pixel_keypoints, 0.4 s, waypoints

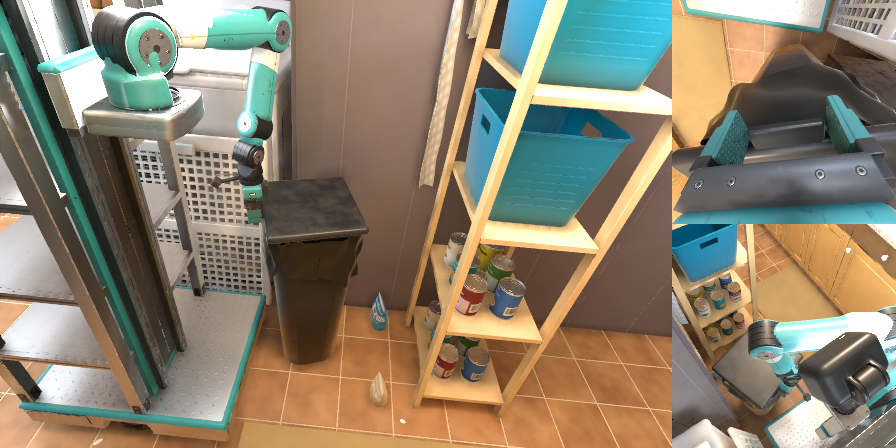R -251 -43 1146, -6 80 59, -23 -59 78, 85. Camera 1340, 6 -80 -59

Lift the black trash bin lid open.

R414426500418491503416465497
